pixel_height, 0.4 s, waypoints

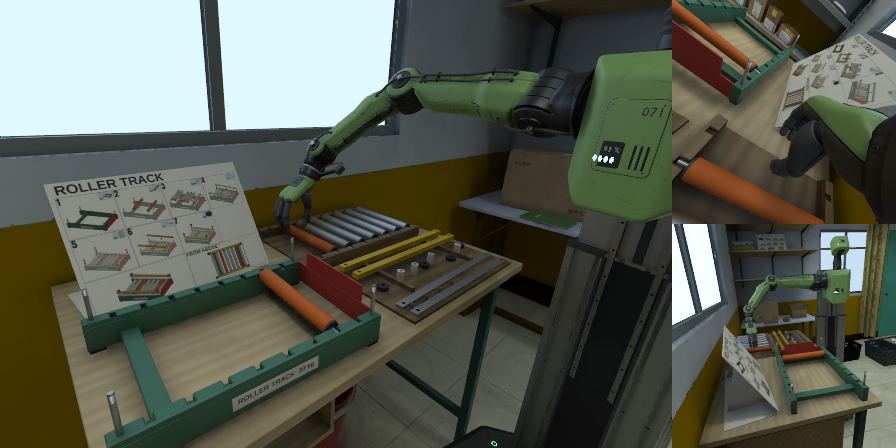R -101 346 942, 1 100 0, -74 1 -67, 42, tips 15 18 124, 21 75 125, 4 75 125, -13 76 122. Base. Camera 445, 1 34 94, 100 -4 0

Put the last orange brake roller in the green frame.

R308224077501500500501t500500500i500500500m500500499r500500500 B500500500
